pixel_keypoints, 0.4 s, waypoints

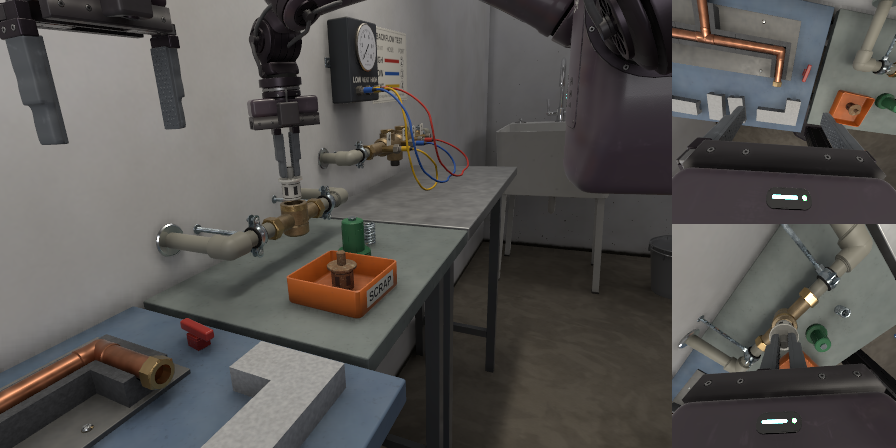R -81 -95 745, 7 95 29, 94 -16 30, 12. L -186 -88 369, 7 96 29, 43 -29 86, 110. Base. Camera 278, -7 -96 -28

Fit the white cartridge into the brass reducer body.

R446322504448428506460427501 L253126500 B500500500
